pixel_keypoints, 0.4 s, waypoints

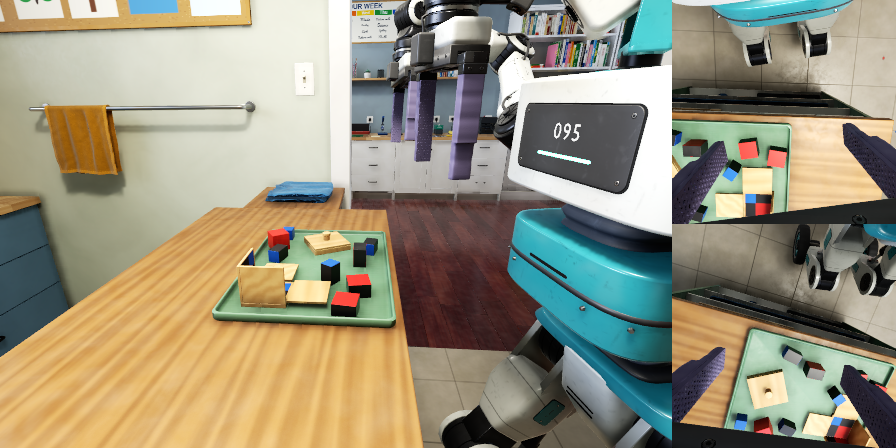R 156 -205 824, -4 98 20, 6 20 -98, 128. L 144 -89 494, 1 94 33, 10 33 -94, 128. Base. Camera 350, -1 -94 -33

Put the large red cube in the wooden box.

R542325593533408544543379550 L609265501623419500584393500 B500500500
